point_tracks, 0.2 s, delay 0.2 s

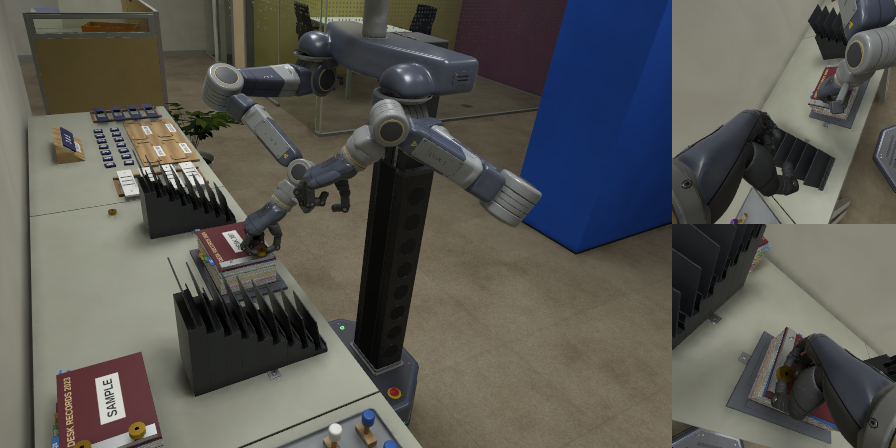R -190 79 1251, -6 87 49, -91 15 -38, 9, tips 18 29 107, 18 63 108, 6 44 64, -10 41 57, -21 41 52. L -29 -25 1008, -7 86 50, 99 12 -7, 23, tips 17 -20 106, 17 -73 108, 6 -43 74, -10 -40 66, -21 -39 60. Base. Camera 795, 6 -87 -49
0: (259.8, 212.5, 1.192)
1: (266.1, 252.7, 1.256)
2: (255.0, 254.8, 1.245)
3: (0.018, 0.029, 0.107)
4: (0.018, 0.063, 0.108)
5: (0.006, 0.044, 0.064)
6: (-0.010, 0.041, 0.057)
7: (-0.021, 0.041, 0.052)
10: (324.1, 156.5, 0.948)
11: (331.0, 212.0, 1.006)
12: (310.5, 209.6, 1.009)
13: (0.017, -0.020, 0.106)
14: (0.017, -0.073, 0.108)
15: (0.006, -0.043, 0.074)
16: (-0.010, -0.040, 0.066)
17: (-0.021, -0.039, 0.060)
base: (0.000, 0.000, 0.000)

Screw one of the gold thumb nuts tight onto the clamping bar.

0: (260.9, 212.4, 1.192)
1: (264.5, 254.7, 1.247)
2: (257.8, 252.5, 1.254)
3: (0.018, 0.034, 0.104)
4: (0.019, 0.055, 0.104)
5: (0.006, 0.045, 0.062)
7: (-0.021, 0.041, 0.051)
10: (324.1, 156.5, 0.949)
11: (331.1, 212.1, 1.007)
12: (310.4, 209.6, 1.010)
13: (0.016, -0.021, 0.107)
15: (0.006, -0.044, 0.074)
